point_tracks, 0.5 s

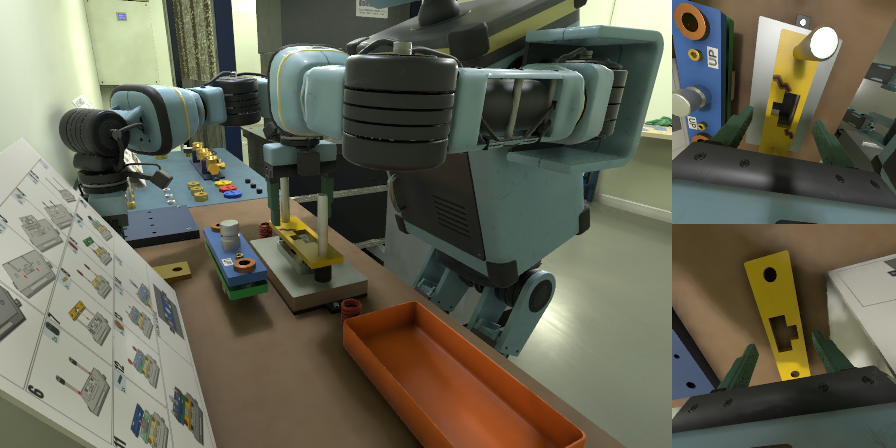R -363 57 683, -1 93 36, 45 33 -83, 76. L -59 -17 700, -1 94 34, 89 -15 42, 83. Base. Camera 1226, 1 -94 -35
0: (105.7, 188.2, 0.640)
1: (119.0, 246.4, 0.723)
2: (119.5, 268.9, 0.644)
10: (299.1, 143.1, 0.659)
11: (327.5, 209.2, 0.722)
12: (272.1, 217.4, 0.679)
base: (0.000, 0.000, 0.000)

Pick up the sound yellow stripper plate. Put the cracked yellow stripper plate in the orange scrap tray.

0: (110.6, 209.8, 0.652)
1: (123.2, 264.5, 0.735)
2: (124.1, 288.9, 0.655)
10: (299.8, 165.5, 0.672)
11: (327.7, 228.5, 0.735)
12: (273.4, 237.8, 0.692)
